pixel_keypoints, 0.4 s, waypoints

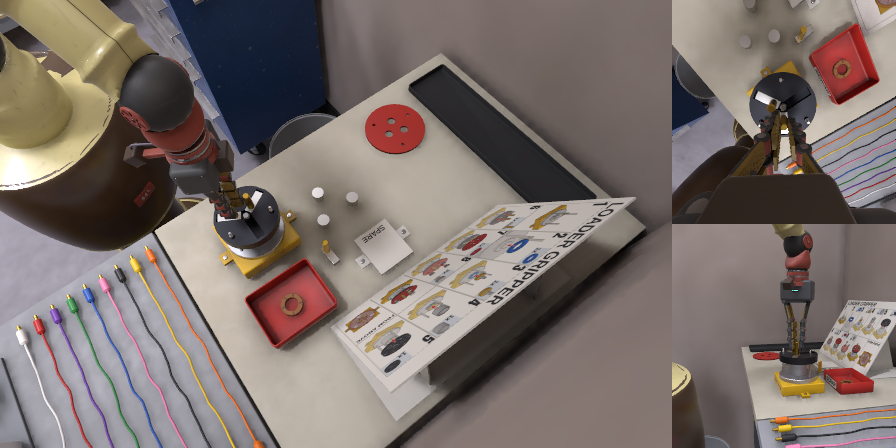R -187 -31 721, 6 42 91, 8 90 -42, 10. Base. Camera 784, -5 -41 -91

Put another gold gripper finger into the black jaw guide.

R369417504393455507392489499 B500500500
